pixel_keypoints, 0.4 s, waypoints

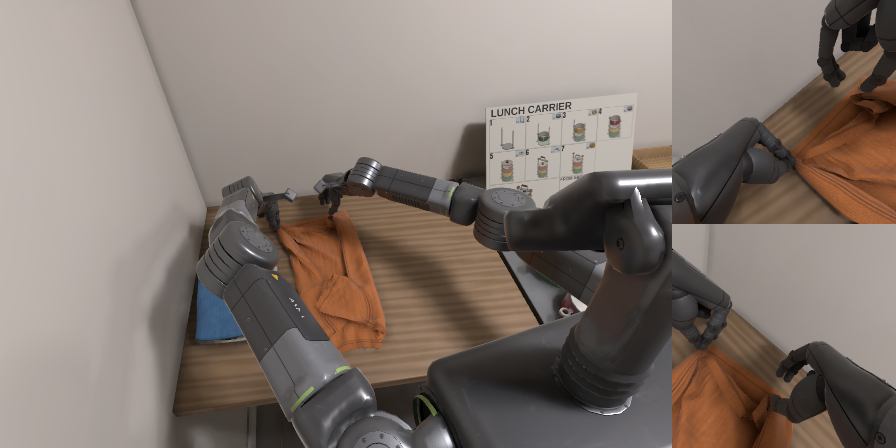R -21 -50 1070, -17 66 73, -39 -73 56, 26, tips 15 26 124, 24 67 125, 7 67 125, -10 40 66, -22 39 60. L -169 2 1065, 11 72 69, -1 69 -72, 0, tips 13 -44 124, 23 -46 124, 9 -54 128, -10 -43 56, -22 -42 51. Base. Camera 764, -4 -72 -69

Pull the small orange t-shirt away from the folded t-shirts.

R503416468498476470490454474t500500500i500500500m500500500r500500500l500500500 L428450500438504500439496500t504480491i498507497m496515492r500500500l500500500 B500500500
